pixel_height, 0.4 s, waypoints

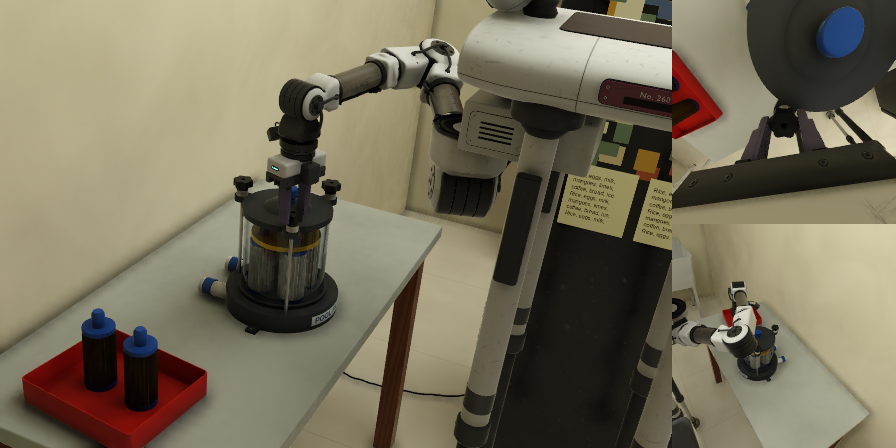R -24 619 1312, 0 100 0, 67 0 75, 37. Base. Camera 880, 4 43 90, 100 -9 0

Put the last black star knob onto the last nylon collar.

R292213260500610501490
